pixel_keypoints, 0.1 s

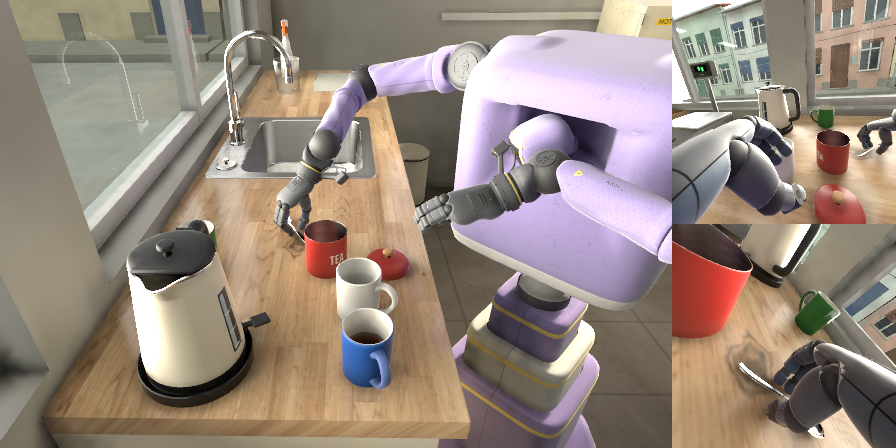R -95 6 1055, 1 85 53, -83 30 -47, 19, tips 17 23 105, 26 58 106, 7 58 106. L 172 -6 799, -45 45 77, 82 -13 56, 36, tips 17 -14 106, 26 -66 106, 7 -66 106. Camera 579, -1 -85 -53

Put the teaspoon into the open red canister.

R456436501467500503451508499t500499500i500500500m500500500 L642442500605491498585495502t500501500i500500500m500500500
